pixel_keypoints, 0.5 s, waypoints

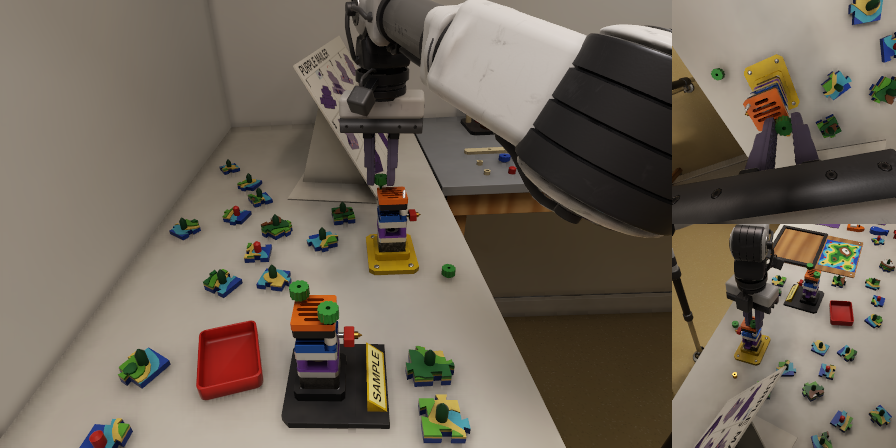R 67 -72 605, 5 85 52, -99 -4 16, 18. Base. Camera 386, -5 -86 -51

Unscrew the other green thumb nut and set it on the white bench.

R551269478555398482542397479 B500500500
